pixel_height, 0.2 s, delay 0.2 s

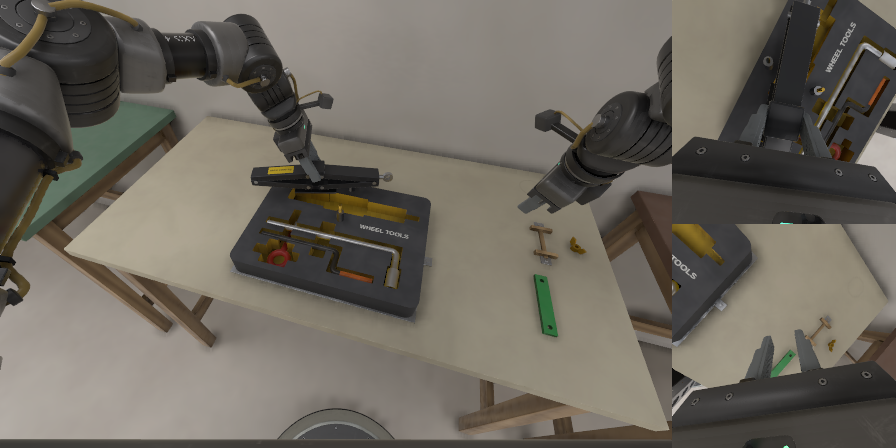R 361 380 370, 6 93 37, 74 -29 61, 31. L -47 436 524, 37 93 -1, -1 -1 -100, 44. Base. Head 0 50. Camera 596, 0 77 63, 100 0 0

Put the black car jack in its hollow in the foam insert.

R533199217500500500500 L345178140501530500490 B500500500
